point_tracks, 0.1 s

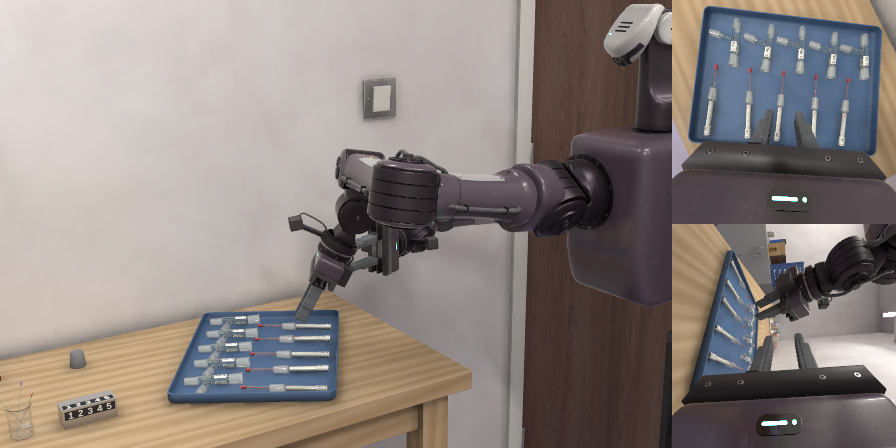R 35 64 1654, -65 21 -73, -2 -97 -25, 30. L -59 158 1537, -45 86 23, 1 -25 97, 30. Camera 633, -3 -97 -25
0: (389.6, 241.8, 1.742)
1: (353.1, 267.8, 1.661)
2: (352.6, 243.3, 1.648)
10: (332.0, 253.4, 1.510)
11: (303.0, 305.0, 1.562)
12: (301.8, 314.8, 1.513)

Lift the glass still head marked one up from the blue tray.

0: (389.6, 243.3, 1.744)
1: (353.2, 269.4, 1.662)
2: (352.7, 244.9, 1.649)
10: (311.1, 259.1, 1.529)
11: (281.9, 309.7, 1.579)
12: (280.5, 319.5, 1.531)
